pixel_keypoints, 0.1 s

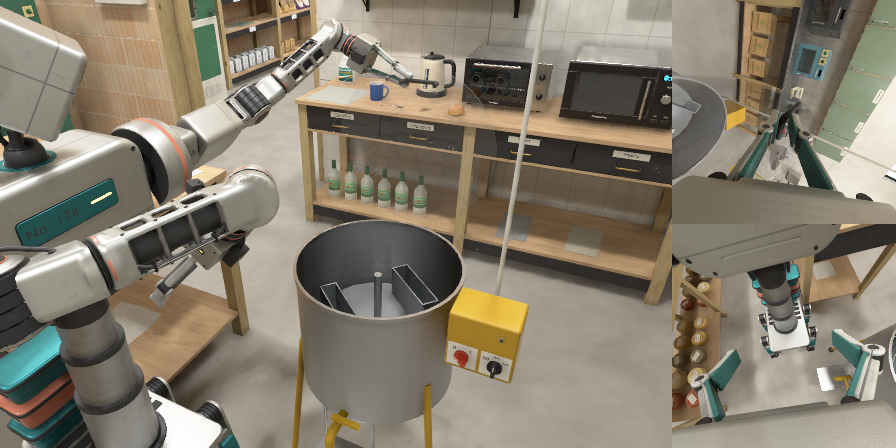R -270 95 921, -54 52 66, 47 -46 75, 144. L 200 -423 1475, 79 57 -24, 33 -71 -62, 17. Camera 1748, -3 -86 -51

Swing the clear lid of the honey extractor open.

R378529500320616499382543500 L538251512573277519569286511
